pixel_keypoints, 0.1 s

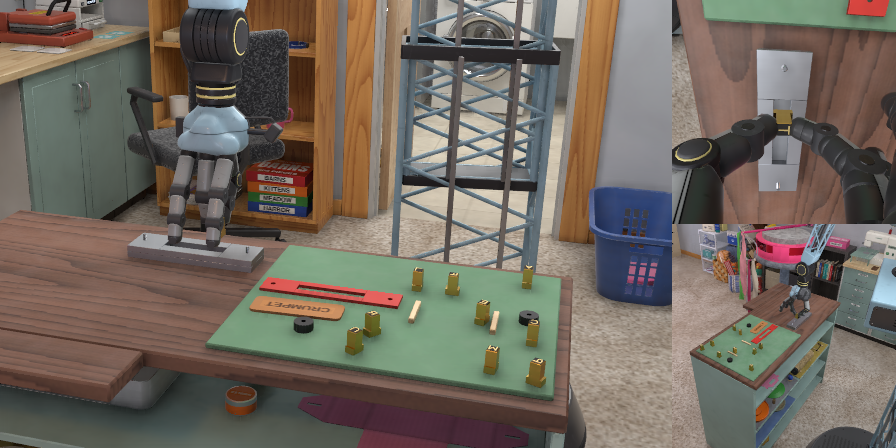R -185 -14 1399, -2 95 30, -25 28 -93, 8, tips 0 -17 175, 30 96 176, 0 14 177, -30 94 176. Camera 1359, 3 -94 -35

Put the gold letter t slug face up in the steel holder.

R380378501384488498379493504t500510496i500500500m500484493r500500500
